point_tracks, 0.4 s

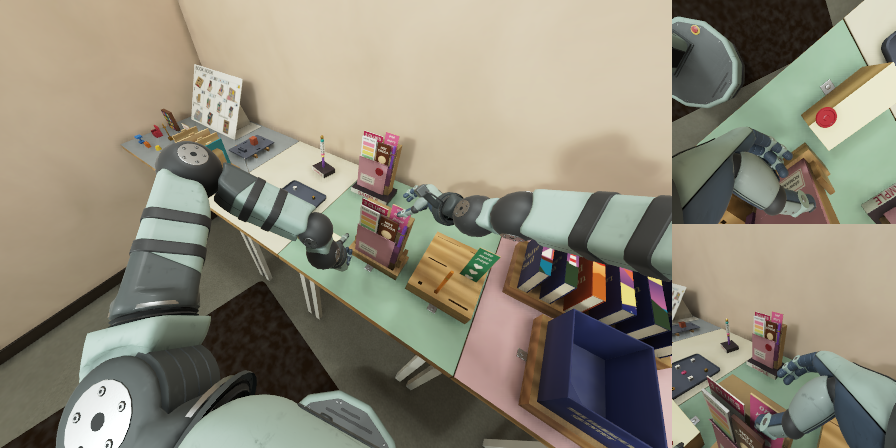R 172 -47 584, -57 24 78, 47 -69 55, 50, tips 12 8 104, 20 70 105, 5 71 105, -9 34 55. L 26 67 692, 41 -42 81, 7 -87 -49, 36, tips 12 -4 105, 17 -62 107, 4 -43 97, -9 -43 93. Base. Camera 672, 0 -66 -75
0: (450.7, 186.6, 0.490)
1: (399.9, 213.5, 0.565)
2: (408.4, 195.2, 0.603)
3: (0.012, 0.008, 0.104)
4: (0.020, 0.070, 0.105)
5: (0.005, 0.071, 0.105)
6: (-0.009, 0.034, 0.055)
10: (325.9, 269.7, 0.596)
11: (344.8, 237.9, 0.679)
12: (343.0, 253.4, 0.706)
13: (0.012, -0.004, 0.105)
14: (0.017, -0.062, 0.107)
15: (0.004, -0.043, 0.097)
16: (-0.009, -0.043, 0.093)
base: (0.000, 0.000, 0.000)

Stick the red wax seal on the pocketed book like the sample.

0: (450.7, 186.6, 0.490)
1: (399.9, 213.5, 0.565)
2: (408.5, 195.1, 0.603)
10: (325.8, 269.7, 0.596)
11: (345.2, 234.5, 0.673)
12: (342.7, 256.5, 0.712)
13: (0.013, 0.011, 0.103)
14: (0.013, -0.089, 0.104)
15: (0.005, -0.036, 0.065)
16: (-0.008, -0.033, 0.058)
base: (0.000, 0.000, -0.001)
